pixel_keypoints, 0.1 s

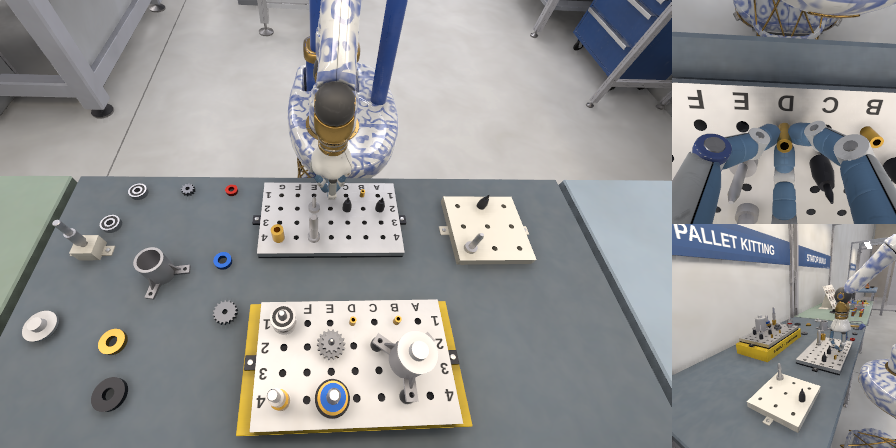R -14 -83 777, -5 50 86, 90 39 -18, 6, tips 0 -12 147, 11 6 147, -7 4 145. Base. Camera 1525, 5 -53 -85

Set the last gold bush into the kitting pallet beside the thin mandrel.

R495398501490446501497450503t501512494i487487490m505498498
